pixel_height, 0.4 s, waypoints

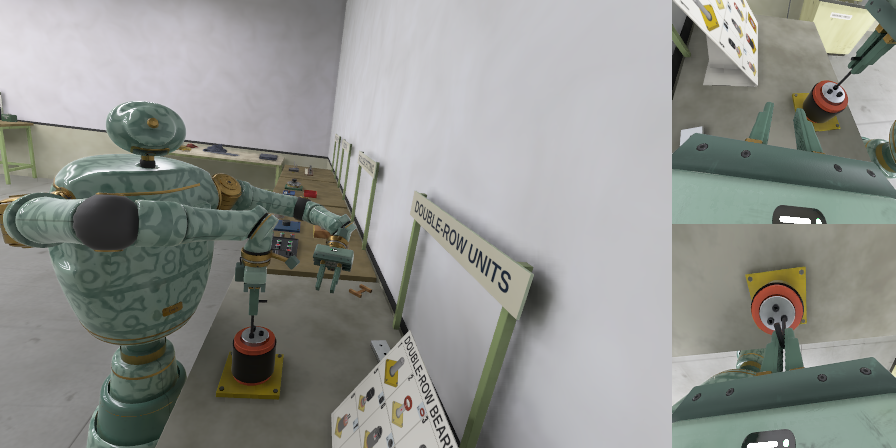R -141 458 726, 0 100 -1, 19 -1 -98, 5. L 27 443 850, -15 57 -80, -98 1 20, 30. Base. Camera 667, 4 29 96, 99 -13 0

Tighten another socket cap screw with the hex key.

R253308206500504500495 L324286224 B500500500
